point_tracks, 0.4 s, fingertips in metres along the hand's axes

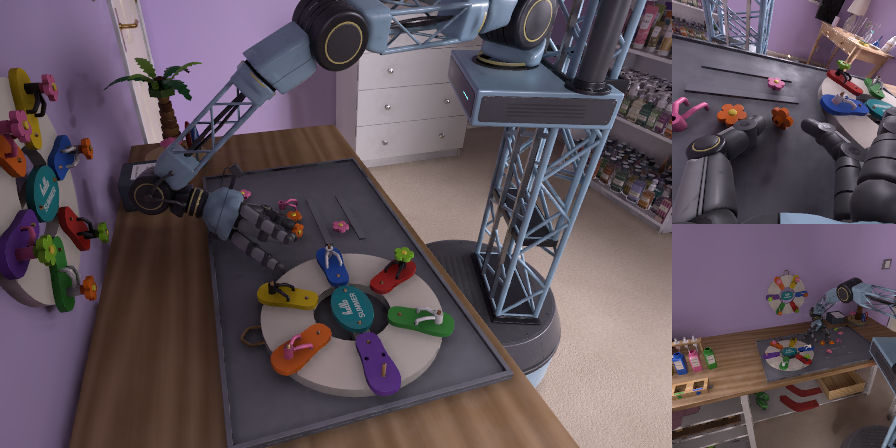R -107 12 941, 93 29 24, 13 37 -92, 47, tips 0 -36 176, 30 125 157, 0 34 178, -30 123 158. Camera 579, 1 -82 -57
0: (230.6, 212.2, 0.912)
1: (285.0, 223.0, 0.972)
2: (285.7, 234.6, 0.910)
3 thumb: (0.000, -0.036, 0.176)
4 index: (0.030, 0.125, 0.157)
5 middle: (0.000, 0.034, 0.178)
6 ring: (-0.030, 0.123, 0.158)

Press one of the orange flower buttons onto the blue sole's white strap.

0: (229.2, 211.9, 0.912)
1: (283.7, 222.6, 0.972)
2: (284.2, 234.3, 0.910)
4 index: (0.030, 0.124, 0.157)
6 ring: (-0.030, 0.124, 0.157)
